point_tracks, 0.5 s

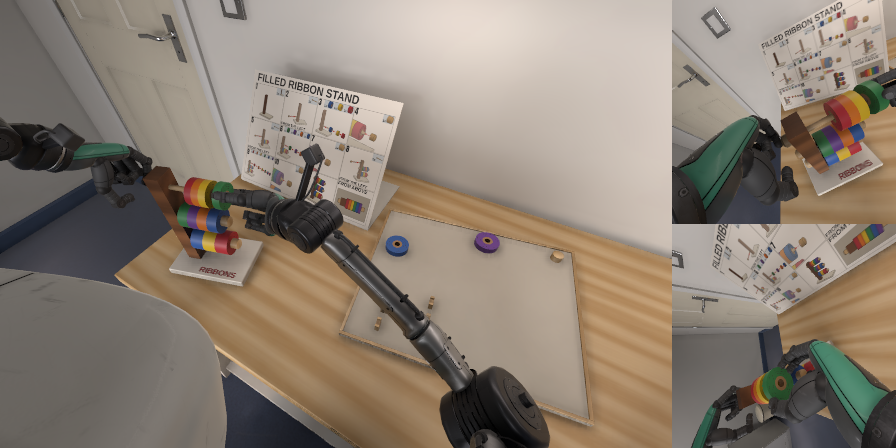R -196 -49 597, -97 -18 17, 18 -3 98, 44, tips 15 17 124, 24 76 125, 7 77 125, -10 42 56, -22 41 51. L -369 -56 618, 21 70 68, -24 72 -66, 18, tips 17 -24 106, 17 -70 107, 6 -44 74, -10 -40 66, -22 -39 59. Base. Camera 601, -4 -69 -72
0: (289.9, 207.1, 0.576)
1: (218.3, 195.0, 0.565)
2: (236.0, 196.8, 0.628)
3: (0.015, 0.017, 0.124)
4: (0.024, 0.076, 0.125)
5: (0.007, 0.077, 0.125)
6: (-0.010, 0.042, 0.056)
7: (-0.022, 0.041, 0.051)
10: (94.2, 137.5, 0.536)
11: (133.3, 200.0, 0.605)
12: (146.0, 186.7, 0.630)
13: (0.017, -0.024, 0.106)
14: (0.017, -0.070, 0.107)
15: (0.006, -0.044, 0.074)
16: (-0.010, -0.040, 0.066)
17: (-0.022, -0.039, 0.059)
base: (0.000, 0.000, 0.000)

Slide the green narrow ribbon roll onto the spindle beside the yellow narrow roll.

0: (278.9, 205.0, 0.579)
1: (209.9, 193.2, 0.576)
2: (224.3, 194.8, 0.624)
3: (0.016, 0.035, 0.121)
4: (0.023, 0.066, 0.123)
5: (0.006, 0.068, 0.123)
7: (-0.021, 0.041, 0.052)
10: (94.3, 137.5, 0.536)
11: (133.4, 200.0, 0.605)
12: (146.1, 186.7, 0.630)
14: (0.017, -0.070, 0.108)
17: (-0.021, -0.038, 0.059)
